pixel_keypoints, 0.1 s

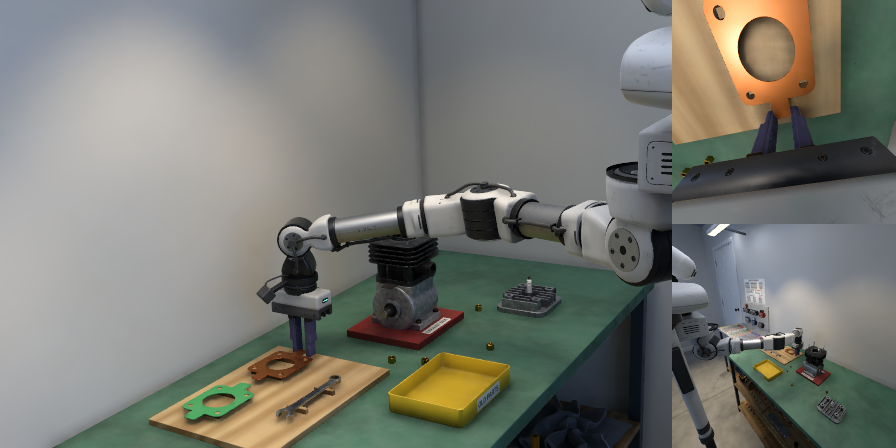R -62 241 1726, 5 97 25, -83 -10 55, 20. Base. Camera 680, -6 -97 -25

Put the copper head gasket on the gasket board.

R464595500480686497455679503 B500500500
